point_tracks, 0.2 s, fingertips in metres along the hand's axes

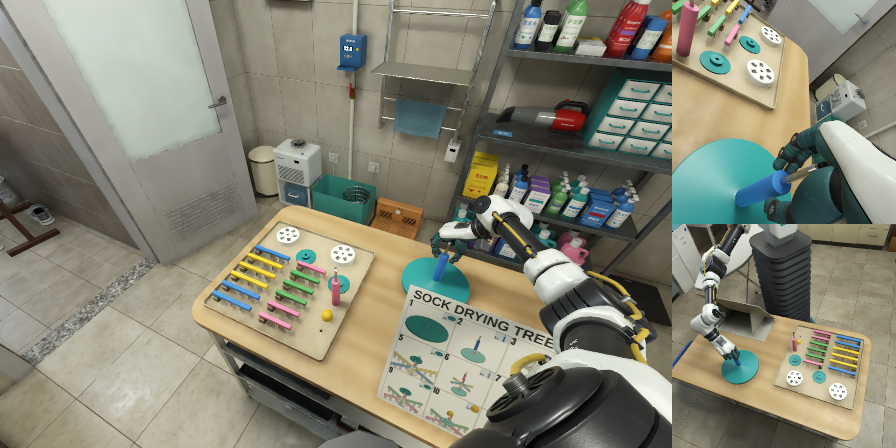R 319 93 864, 0 74 67, -76 -44 49, 28, tips 15 26 125, 24 68 125, 7 68 125, -10 40 66, -22 40 59. Base. Head -30 42. Camera 790, 0 -74 -67
0: (455.3, 224.5, 0.784)
1: (451.9, 259.0, 0.852)
2: (436.6, 251.0, 0.875)
3 thumb: (0.015, 0.026, 0.125)
4 index: (0.024, 0.068, 0.125)
5 middle: (0.007, 0.068, 0.125)
6 ring: (-0.010, 0.040, 0.066)
7 little: (-0.022, 0.040, 0.059)
base: (0.000, 0.000, 0.000)
head: (-0.524, 0.731)

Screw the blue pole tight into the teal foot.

0: (455.3, 224.3, 0.784)
1: (452.5, 257.5, 0.857)
2: (436.0, 252.1, 0.873)
3 thumb: (0.015, 0.025, 0.125)
7 little: (-0.021, 0.040, 0.059)
